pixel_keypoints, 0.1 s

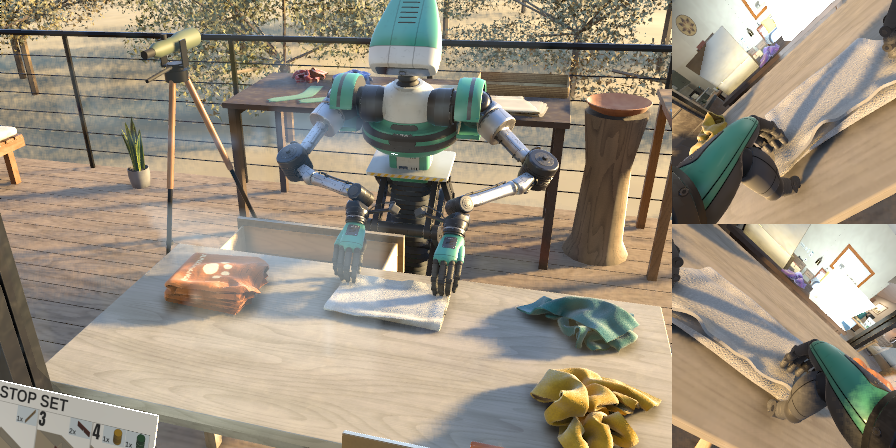R 52 136 1753, -2 96 28, -27 27 -92, 52, tips 15 14 125, 21 80 126, 4 81 125, -12 81 122, -28 83 109. L 275 164 1690, -3 95 30, 35 -27 90, 52, tips 15 -13 124, 21 -80 125, 4 -81 125, -12 -81 122, -28 -83 109. Base. Camera 1733, -4 -89 -45

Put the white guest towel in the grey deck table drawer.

R519512501521567503515581499t500500500i500500500m500500500r500500500l500501500 L606529501605585503599601499t500500500i500500500m500500500r500500500l500500500
